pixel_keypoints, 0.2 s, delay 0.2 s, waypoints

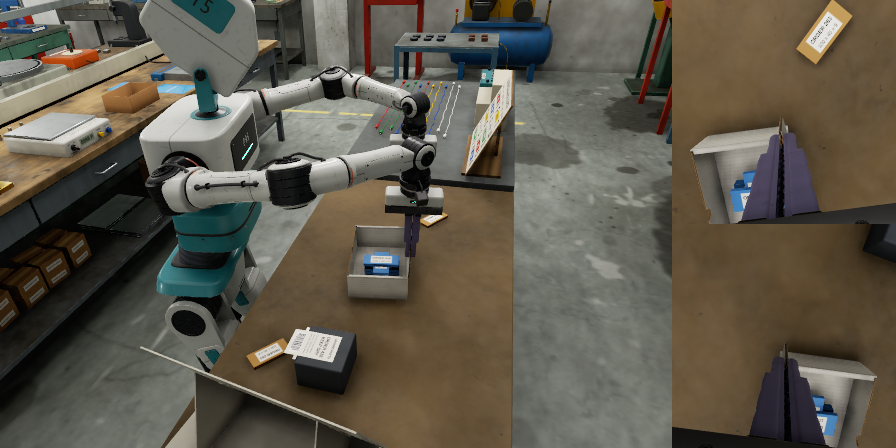R 182 65 1194, 3 84 54, -99 -5 12, 2. L 220 -104 1453, 3 84 55, 99 4 -11, 3. Base. Camera 1700, -5 -84 -54

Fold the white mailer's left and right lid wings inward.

R575474500574537501568537500 L574392500574446500570447499 B500500500
